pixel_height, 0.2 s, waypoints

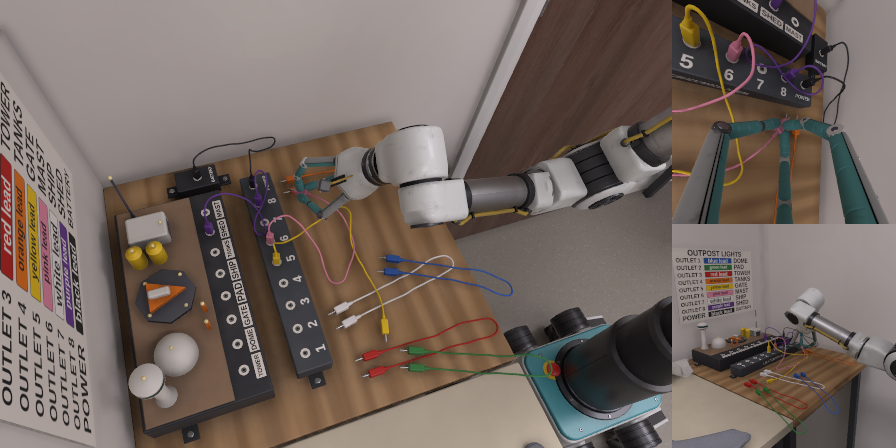R -26 751 517, -57 77 30, 7 -32 94, 6, tips 0 -12 199, 4 2 198, -9 6 199. Base. Camera 802, 4 86 51, 100 -5 0

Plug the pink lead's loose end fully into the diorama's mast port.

R302183071500500500494t500509497i494497498m510489495 B500500500
